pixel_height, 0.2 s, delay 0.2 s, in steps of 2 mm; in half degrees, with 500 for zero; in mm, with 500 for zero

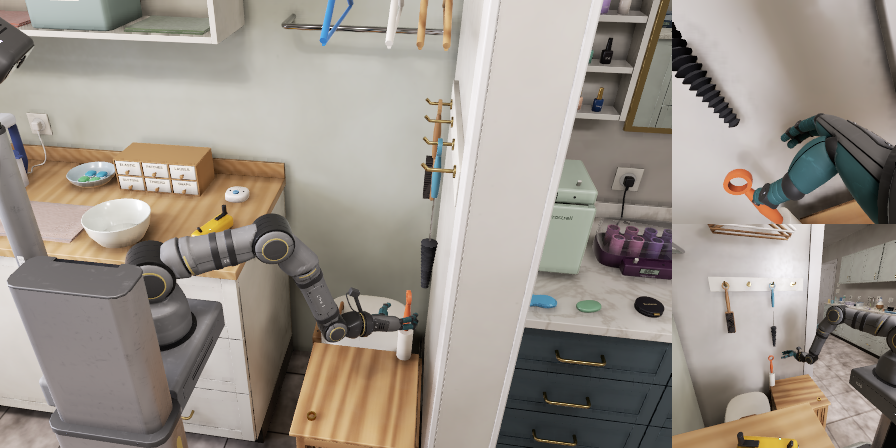R 176 979 1133, 48 25 84, 85 8 -52, 66, tips 13 0 104, 18 79 105, 3 79 105. Camera 1812, 0 53 85, 100 0 0

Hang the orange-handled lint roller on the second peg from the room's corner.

R399317400502496489501t500500500i500500499m500500500
